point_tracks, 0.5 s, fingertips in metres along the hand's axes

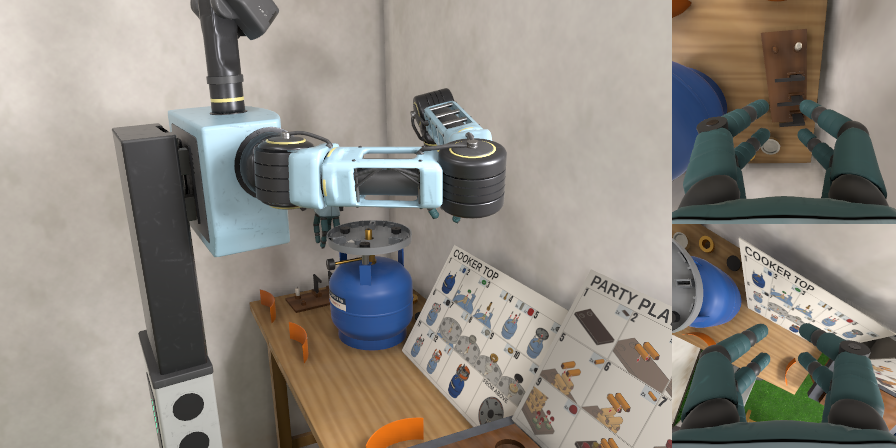R 234 -29 1169, 23 84 50, 76 16 -63, 32, tips 19 -24 131, 19 24 131, -19 24 131, -19 -24 131. L -29 51 1709, -3 96 28, -32 -27 91, 31, tips 19 24 131, 19 -24 131, -19 -24 131, -19 24 131. Base. Camera 1466, -5 -95 -31
0: (440.8, 156.6, 1.110)
1: (437.7, 207.1, 1.185)
2: (459.9, 210.8, 1.153)
3 thumb: (0.019, -0.024, 0.131)
4 index: (0.019, 0.024, 0.131)
5 middle: (-0.019, 0.024, 0.131)
6 ring: (-0.019, -0.024, 0.131)
10: (326.4, 201.1, 1.676)
11: (322.8, 237.3, 1.733)
12: (327.9, 242.4, 1.686)
13 thumb: (0.019, 0.024, 0.131)
14 index: (0.019, -0.024, 0.131)
15 middle: (-0.019, -0.024, 0.131)
16 ring: (-0.019, 0.024, 0.131)
base: (0.000, 0.000, 0.000)

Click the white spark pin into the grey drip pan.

0: (440.7, 156.7, 1.109)
1: (437.8, 207.1, 1.185)
2: (459.9, 210.8, 1.153)
3 thumb: (0.019, -0.023, 0.132)
4 index: (0.019, 0.023, 0.131)
10: (294.1, 231.9, 1.701)
11: (291.2, 267.2, 1.755)
12: (302.3, 271.2, 1.720)
14 index: (0.019, -0.023, 0.131)
